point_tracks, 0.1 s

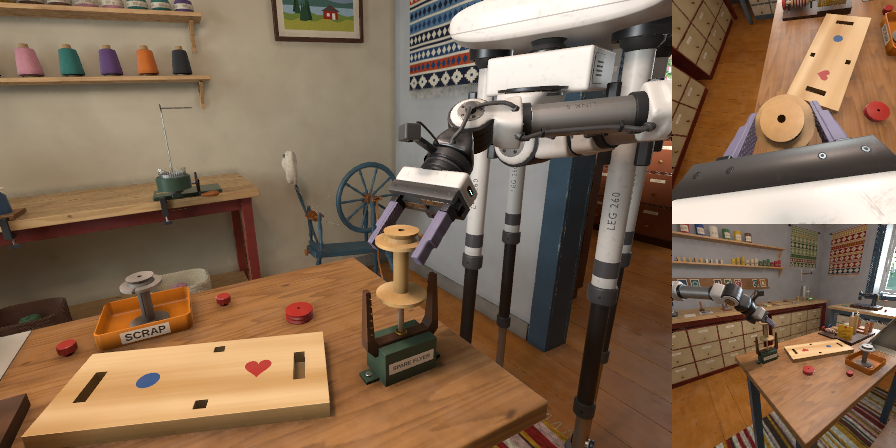R 85 31 496, -54 80 -25, -63 -20 75, 69. Base. Camera 385, -5 -95 -30
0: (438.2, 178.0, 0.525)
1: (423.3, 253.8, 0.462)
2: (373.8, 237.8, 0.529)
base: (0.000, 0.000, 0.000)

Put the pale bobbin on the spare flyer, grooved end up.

0: (437.3, 200.4, 0.536)
1: (419.6, 276.3, 0.477)
2: (376.6, 259.8, 0.536)
